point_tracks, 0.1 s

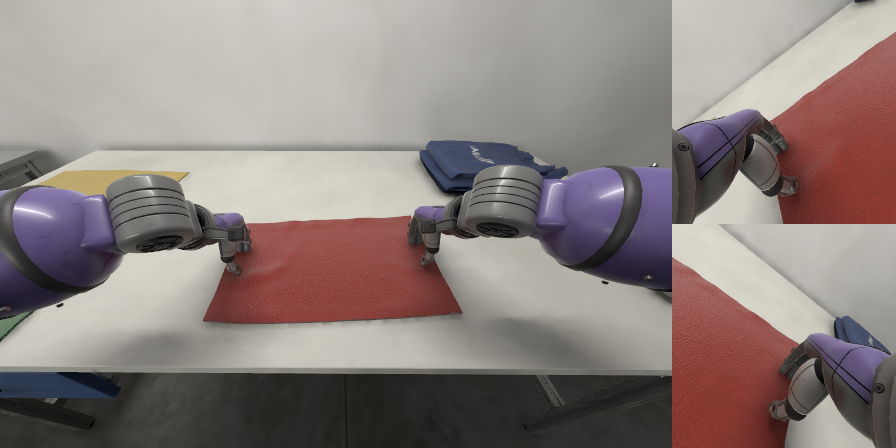R 176 54 473, 0 75 66, -6 -66 75, 44, tips 15 17 124, 21 77 125, 4 77 125, -12 77 122. L -194 68 456, 0 75 66, 6 66 -75, 43, tips 15 -18 124, 20 -76 126, 4 -76 125, -13 -77 122. Base. Head 0 40. Camera 1166, 0 -77 -64
0: (435.3, 202.1, 0.394)
1: (423.7, 260.3, 0.449)
2: (413.4, 237.6, 0.497)
3: (0.015, 0.017, 0.124)
4: (0.021, 0.077, 0.125)
5: (0.004, 0.077, 0.125)
6: (-0.012, 0.077, 0.122)
10: (219.8, 209.4, 0.377)
11: (235.5, 268.9, 0.432)
12: (243.6, 244.9, 0.480)
13: (0.015, -0.018, 0.124)
14: (0.020, -0.076, 0.126)
15: (0.004, -0.076, 0.125)
16: (-0.013, -0.077, 0.122)
base: (0.000, 0.000, 0.000)
head: (-0.001, 0.697)

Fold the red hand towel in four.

0: (434.5, 204.5, 0.397)
1: (423.1, 262.0, 0.452)
2: (412.9, 239.1, 0.501)
4: (0.021, 0.076, 0.125)
5: (0.004, 0.076, 0.125)
6: (-0.012, 0.076, 0.122)
10: (220.7, 211.8, 0.380)
11: (236.2, 270.7, 0.435)
12: (244.3, 246.4, 0.483)
13: (0.015, -0.017, 0.124)
15: (0.004, -0.077, 0.125)
